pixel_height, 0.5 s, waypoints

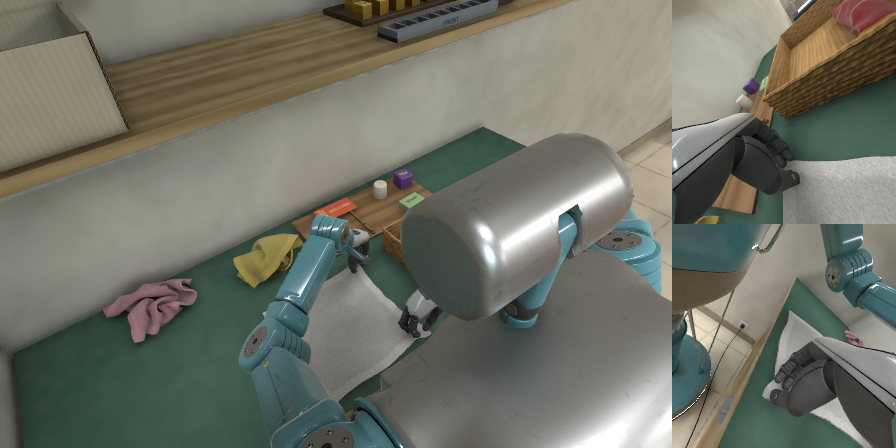R 144 778 521, 0 100 0, -91 0 -41, 9, tips 15 37 123, 21 61 124, 4 61 125. L 12 778 719, -1 100 0, -44 0 -90, 15, tips 13 -29 125, 21 -58 125, 4 -59 125. Base. Camera 794, -4 66 75, 100 6 0

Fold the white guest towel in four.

R413309048500500499503t500496501i500501501m500501500 L349263050500500500499t502497499i500498500m500497500 B500500500
